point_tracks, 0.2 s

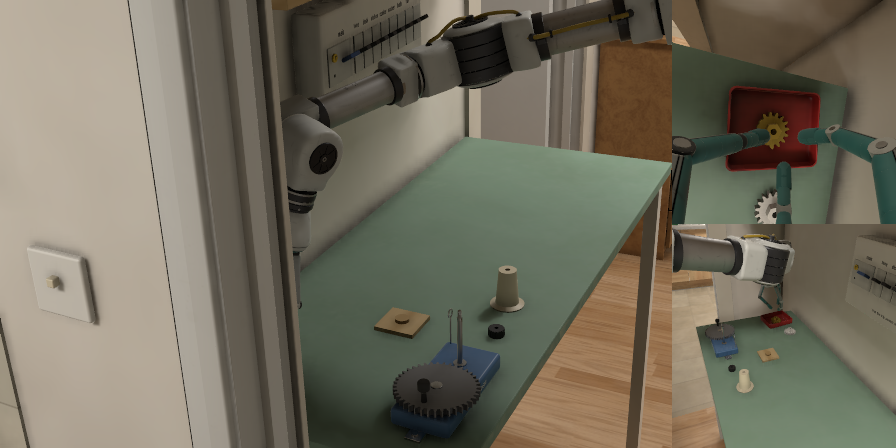R -122 155 1487, -29 90 33, -65 -44 62, 32, tips 0 -23 200, 20 11 199, -19 11 199. Base. Camera 844, -6 -91 -42
0: (275.3, 255.4, 1.447)
1: (264.5, 335.3, 1.470)
2: (243.4, 317.8, 1.503)
3: (0.000, -0.023, 0.200)
4: (0.020, 0.011, 0.199)
5: (-0.019, 0.011, 0.199)
base: (0.000, 0.000, 0.000)

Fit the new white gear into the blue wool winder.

0: (295.7, 238.5, 1.482)
1: (280.1, 315.7, 1.507)
2: (259.6, 297.7, 1.537)
4: (0.020, 0.012, 0.199)
